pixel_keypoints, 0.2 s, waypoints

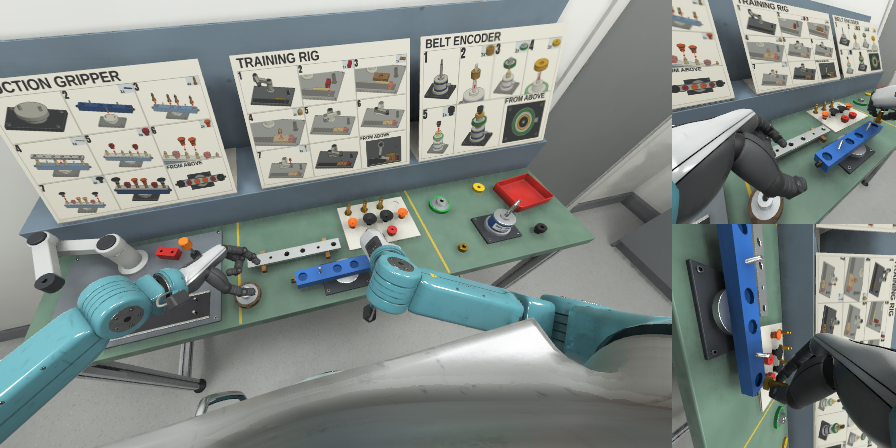R 123 61 603, 53 16 83, -54 -69 49, 1, tips 15 35 124, 16 57 126, 7 44 68. L -178 108 542, 67 42 61, 3 81 -58, 34, tips 15 -13 125, 16 -81 126, 6 -43 74. Base. Head -14 54. Camera 615, 0 -58 -81

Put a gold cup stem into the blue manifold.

R526533504551542504547535499t501505498i501495499m500500499 L359546499413595495418556502t500501500m500500500 B499500500 E498499
